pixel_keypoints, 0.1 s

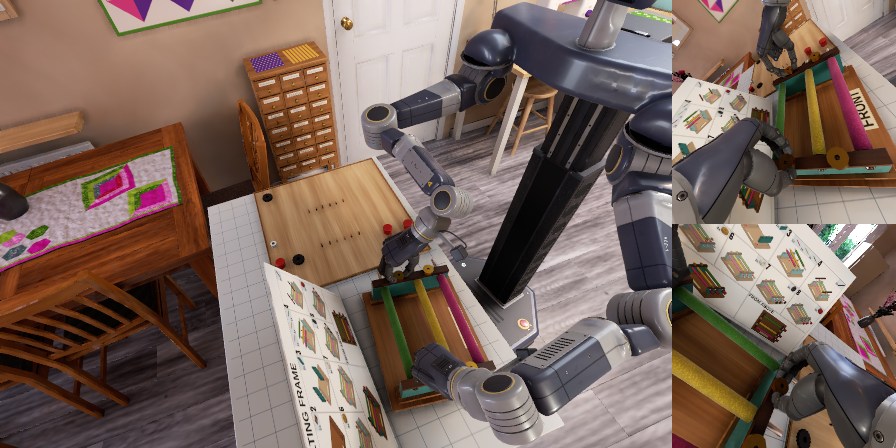R 159 128 837, 10 65 76, -96 25 -9, 18, tips 15 29 124, 23 63 125, 6 63 125, -10 43 56, -22 42 51. L 204 309 679, 10 65 75, 56 59 -58, 18, tips 16 -30 124, 24 -61 125, 7 -64 125, -10 -43 56, -22 -42 51. Base. Camera 1715, -10 -64 -76

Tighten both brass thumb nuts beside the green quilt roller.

R563532500566573498556574503t501512497i499496499m500494498r500500500l500500500 L606693500600730506595715495t499490497i499504499m499504499r500500500l500500500 B500500500
